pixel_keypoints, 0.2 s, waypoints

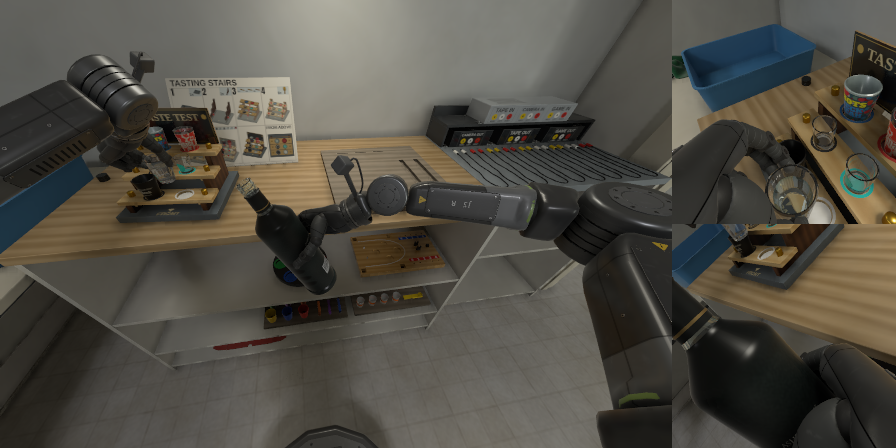R -92 58 447, -60 79 -10, -57 -34 75, 58, tips 12 12 124, 20 84 125, 4 85 126, -13 89 122, -28 99 105. L -413 -143 512, 1 31 95, 100 5 -3, 39, tips 15 -19 124, 24 -74 125, 6 -72 125, -11 -43 56, -22 -42 51. Base. Head -9 34. Camera 419, 2 -74 -67

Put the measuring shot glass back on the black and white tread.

R489470496461551510448531486t506537491i500477497m501486498r501495499l500501500 L279354534333409531314409522t502481496i499511498m501507498r500500500l500500500 B500500500 E500499
